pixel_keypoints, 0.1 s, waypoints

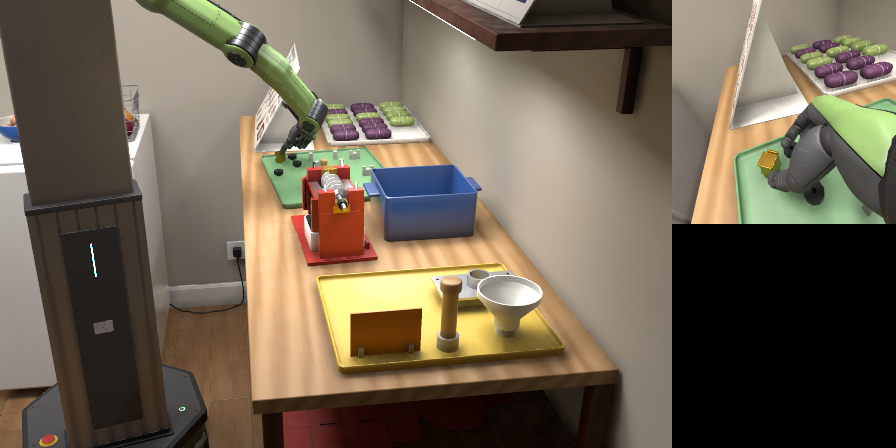R -147 -228 2263, -59 61 52, 38 -35 85, 22, tips 15 21 124, 15 72 125, 6 44 74, -10 40 66. Base. Camera 763, -1 -91 -40

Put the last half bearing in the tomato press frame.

R469350504443394502451387506t500500500i500501501m500500500r500500500
